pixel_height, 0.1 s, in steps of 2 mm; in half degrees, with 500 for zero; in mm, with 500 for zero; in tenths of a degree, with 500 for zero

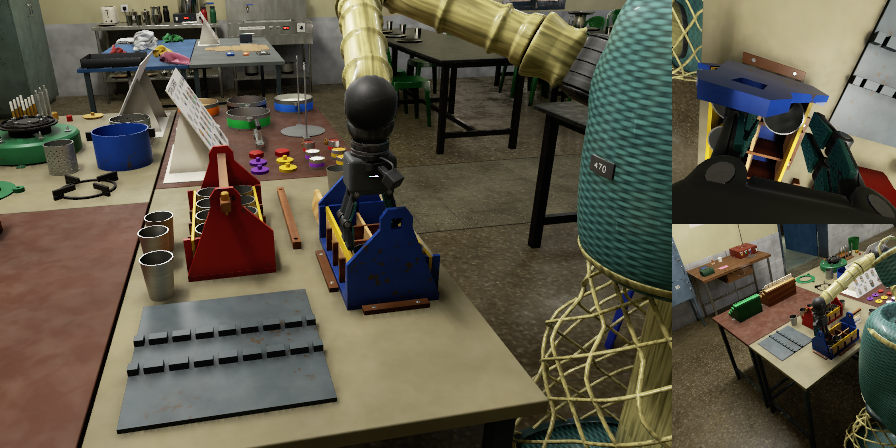R 52 414 884, 0 100 1, -98 0 -20, 61. Base. Camera 1337, -1 41 91, 100 1 0

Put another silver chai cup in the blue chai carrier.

R357209485 B500500500
